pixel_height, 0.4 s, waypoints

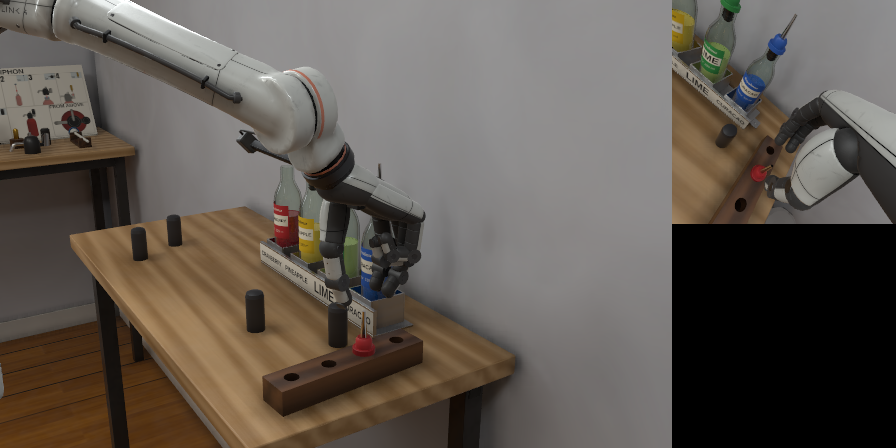R 36 373 896, 0 100 0, 75 0 66, 50, tips 22 31 176, 33 102 178, 8 102 179, -14 57 93, -30 56 84. Base. Camera 507, 0 30 95, 100 1 0

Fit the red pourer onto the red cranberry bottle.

R364295122500500500501t500500500r500500499l500500500 B500500500
